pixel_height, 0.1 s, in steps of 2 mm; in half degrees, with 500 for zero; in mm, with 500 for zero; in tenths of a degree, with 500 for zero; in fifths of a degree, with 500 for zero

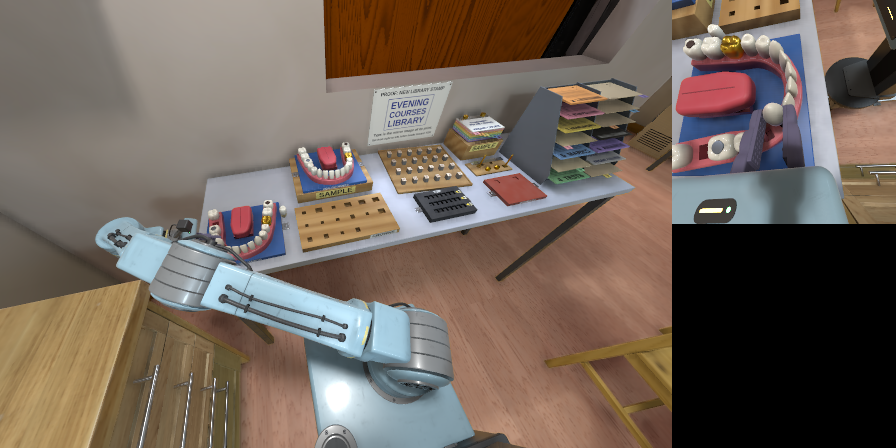R -346 541 359, 81 53 25, 31 -2 -95, 21. Base. Head -14 51. Camera 1534, 0 78 63, 100 0 0

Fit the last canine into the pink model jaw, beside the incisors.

R216246493500500500494
